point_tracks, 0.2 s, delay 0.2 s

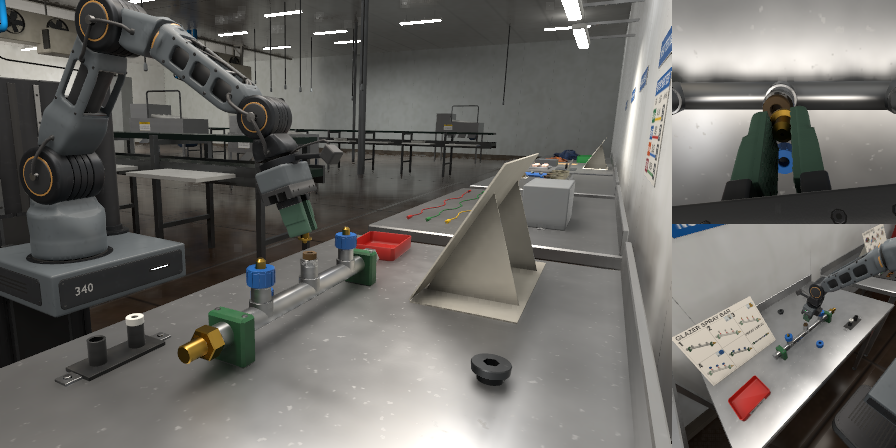R -57 5 784, 32 95 7, -35 18 -92, 14. Camera 1178, 2 -98 -20
0: (277.5, 156.7, 0.776)
1: (305.0, 223.9, 0.800)
2: (296.5, 227.7, 0.769)

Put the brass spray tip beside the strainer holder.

0: (226.5, 150.3, 0.726)
1: (254.0, 223.7, 0.737)
2: (245.7, 225.9, 0.720)
